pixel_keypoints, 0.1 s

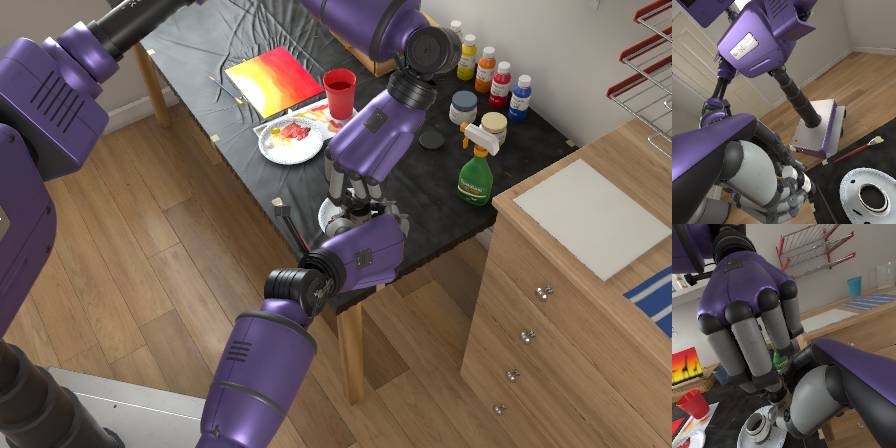R 55 -19 1443, -7 -29 95, 99 -16 3, 37, tips 27 49 218, 41 111 219, 11 114 218, -17 75 98, -39 73 89. L 51 -67 1392, 5 61 79, 81 -49 33, 17, tips 27 -60 217, 42 -106 220, 10 -101 218, -18 -75 98, -39 -73 89. Camera 1339, -5 -60 -80

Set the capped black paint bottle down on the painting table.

R531511499515488499535482499t497524493i499491497m500493499r499500500l501500500 L522390500528446498519454502t491478492i497517494m500504499r500499499l501501500
